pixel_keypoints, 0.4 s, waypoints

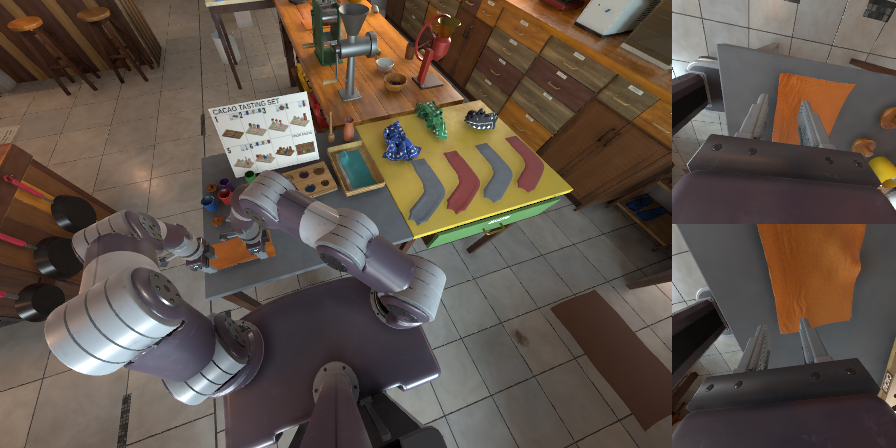R -276 97 845, -1 49 87, -29 -84 46, 43. L -454 145 819, -1 48 88, -29 -84 46, 43. Base. Camera 844, 0 -49 -87

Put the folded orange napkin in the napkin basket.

R416518508427547510425529504 L359540508377549504377569510 B500500500
